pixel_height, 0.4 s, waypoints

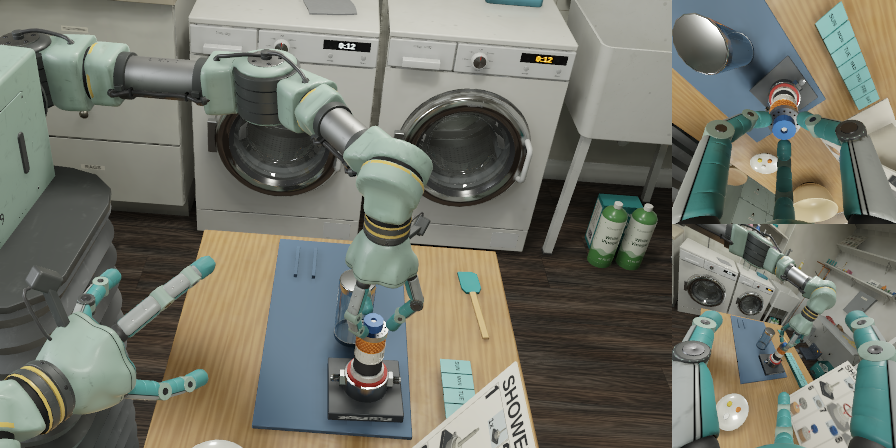R -133 556 591, 52 12 84, 85 0 -53, 142, tips 0 -82 147, 71 41 147, -71 41 147. L 106 739 791, 0 100 0, 99 0 -15, 34, tips 0 25 147, 22 -12 146, -22 -12 147. Camera 899, 4 59 81, 100 -7 0

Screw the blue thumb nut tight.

R167309344500500500500 L373317161500387500499i500500500m500500500
